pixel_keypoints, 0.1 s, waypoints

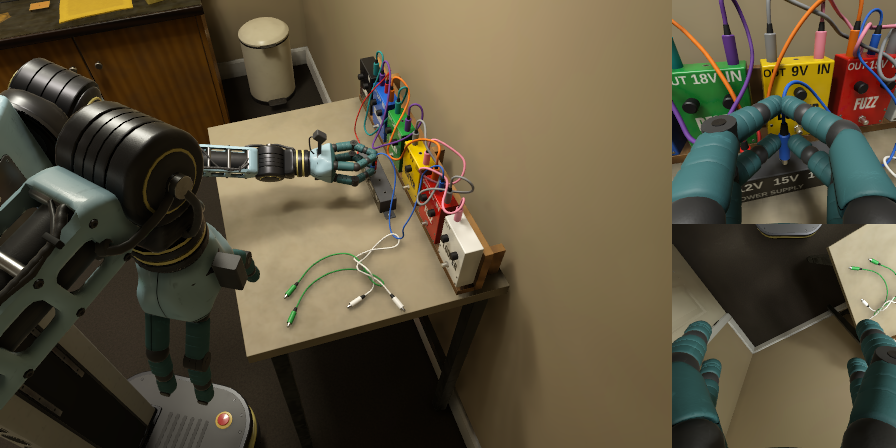R -123 99 495, 4 62 78, 23 -77 60, 112, tips 19 -66 131, 19 66 131, -19 66 131, -19 -66 131. L 75 -138 1109, 100 -3 7, 7 80 -60, 0, tips 19 4 132, 19 -7 133, -19 -10 131, -19 11 131. Base. Camera 888, -4 -62 -78

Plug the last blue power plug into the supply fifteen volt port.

R342544499349743500399567499 L487418520540413507539403507t500484491i500526485m500521489r500479490 B500501500
